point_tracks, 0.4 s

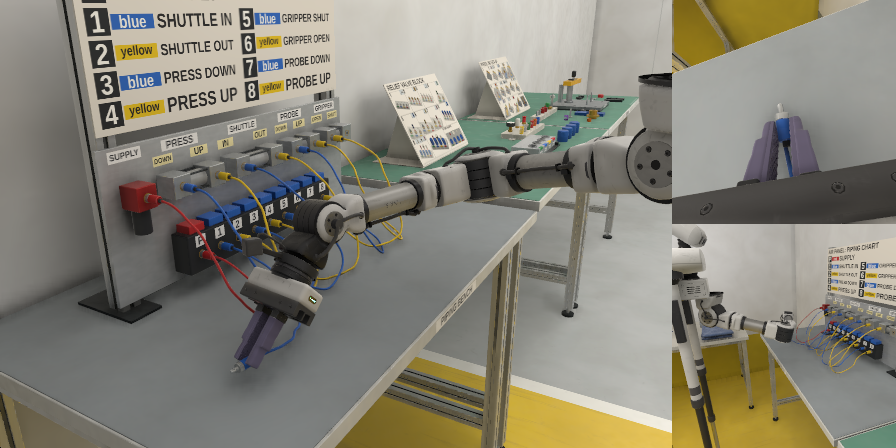R -123 187 820, -44 85 -27, -76 -20 62, 13. Base. Camera 488, -3 -94 -33
0: (287.6, 280.3, 0.852)
1: (256.2, 358.8, 0.809)
2: (240.5, 350.8, 0.830)
base: (0.000, 0.000, 0.000)

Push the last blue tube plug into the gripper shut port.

0: (351.0, 267.6, 0.880)
1: (311.8, 337.9, 0.852)
2: (304.0, 332.6, 0.867)
